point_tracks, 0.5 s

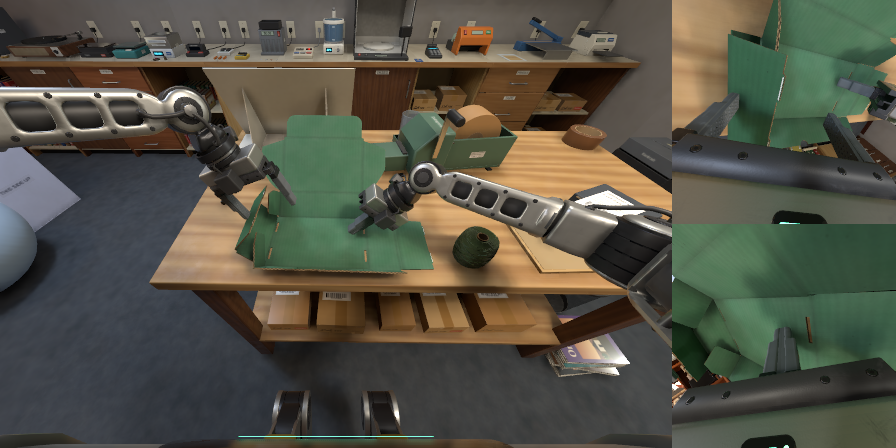R 44 11 559, -65 48 58, 76 44 48, 0. L -147 -39 476, 39 62 68, 92 -23 -31, 110. Base. Head 0 49. Camera 441, 0 -66 -75
0: (391.0, 201.5, 0.488)
1: (349.6, 225.7, 0.554)
2: (355.4, 229.2, 0.563)
10: (225.3, 158.7, 0.394)
11: (292.3, 196.5, 0.456)
12: (241.7, 212.3, 0.496)
base: (0.000, 0.000, 0.000)
head: (0.000, 0.849)

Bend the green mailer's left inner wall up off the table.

0: (388.3, 205.6, 0.497)
1: (348.4, 229.6, 0.562)
2: (354.3, 233.0, 0.572)
10: (182.9, 155.0, 0.394)
11: (250.2, 199.5, 0.468)
12: (196.9, 208.0, 0.493)
head: (-0.002, 0.848)
